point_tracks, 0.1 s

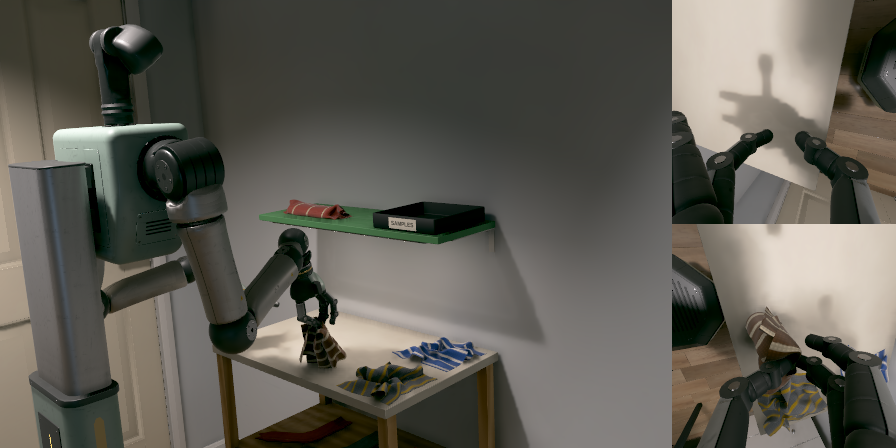R -51 260 1826, 24 91 34, 71 -41 58, 0, tips 0 0 141, 23 32 147, 0 16 148, -23 33 146. L -252 297 2007, 37 85 37, -65 52 -55, 25, tips 0 22 145, 23 -103 129, 0 -20 147, -23 -103 129. Base. Camera 701, -6 -98 -18
0: (303.9, 282.1, 1.785)
1: (312.8, 324.3, 1.820)
2: (318.4, 320.5, 1.832)
3: (0.000, 0.000, 0.141)
4: (0.023, 0.032, 0.147)
5: (0.000, 0.016, 0.148)
6: (-0.023, 0.033, 0.146)
10: (229.7, 292.0, 1.963)
11: (241.7, 330.8, 1.995)
12: (252.9, 321.5, 2.019)
13: (0.000, 0.022, 0.145)
14: (0.023, -0.103, 0.129)
15: (0.000, -0.020, 0.147)
16: (-0.023, -0.103, 0.129)
base: (0.000, 0.000, 0.000)

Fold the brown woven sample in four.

0: (304.6, 283.9, 1.787)
1: (313.7, 326.0, 1.822)
2: (319.1, 322.3, 1.834)
3: (0.000, 0.013, 0.134)
5: (0.000, -0.002, 0.142)
6: (-0.023, 0.032, 0.146)
10: (229.7, 292.0, 1.963)
11: (241.7, 330.7, 1.995)
12: (252.8, 321.5, 2.020)
15: (0.000, -0.020, 0.146)
